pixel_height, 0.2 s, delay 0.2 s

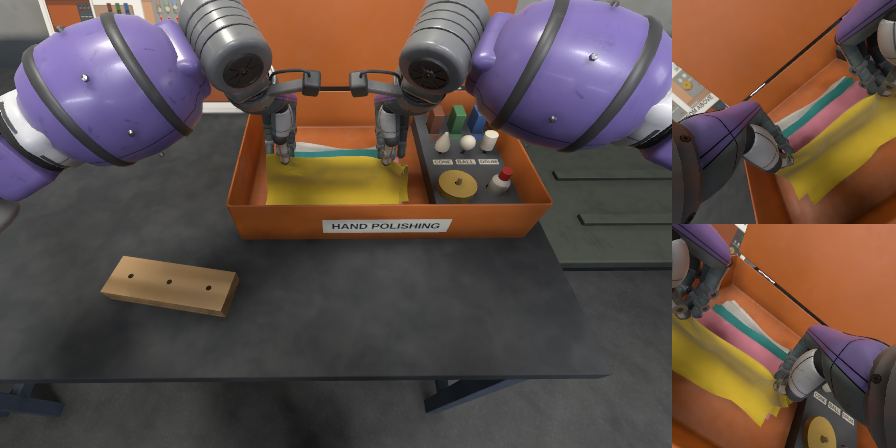R 81 349 399, 0 99 -12, -9 12 99, 0, tips 15 33 123, 20 46 124, 4 44 124, -13 46 122. L -82 348 398, 0 99 -12, -9 -12 -99, 0, tips 15 -36 124, 21 -49 125, 4 -48 124, -12 -46 122. Base. Head 0 54. Camera 441, 0 81 59, 100 0 0

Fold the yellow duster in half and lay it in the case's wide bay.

R380152065495500500500t501513496i500491496m500498499r500500500 L289151067495500500500t502482493i499513495m500503498r500499500 E500500
